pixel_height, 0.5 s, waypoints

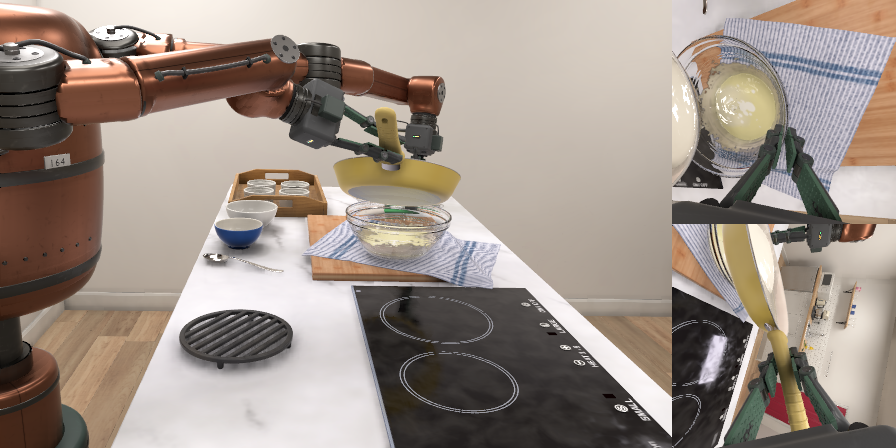R 103 154 1052, 86 37 35, 16 -85 50, 22. L 200 339 1416, -9 97 -22, 36 24 90, 8. Camera 450, 1 27 96, 100 -4 0

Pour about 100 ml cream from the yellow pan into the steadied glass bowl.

R385175250528500494478 L411201112500501500493
